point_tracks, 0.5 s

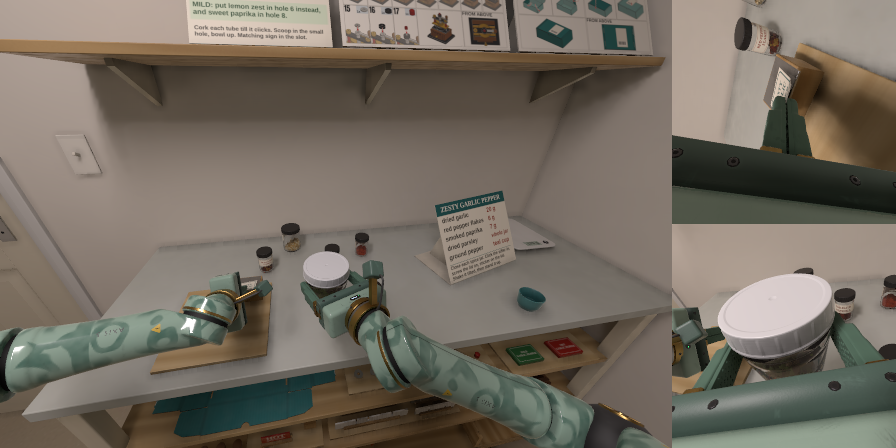R -18 115 494, -49 -26 83, 87 -24 43, 84. L -230 165 599, -10 5 99, 18 98 -3, 0. Base. Camera 507, 0 -88 -48
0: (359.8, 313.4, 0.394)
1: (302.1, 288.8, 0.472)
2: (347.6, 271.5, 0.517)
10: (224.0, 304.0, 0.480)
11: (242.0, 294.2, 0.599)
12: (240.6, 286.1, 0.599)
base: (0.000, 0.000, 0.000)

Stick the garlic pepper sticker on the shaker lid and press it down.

0: (359.9, 313.3, 0.394)
1: (304.5, 287.7, 0.473)
2: (345.7, 272.1, 0.514)
10: (218.0, 283.5, 0.456)
11: (238.0, 277.5, 0.575)
12: (236.6, 269.1, 0.575)
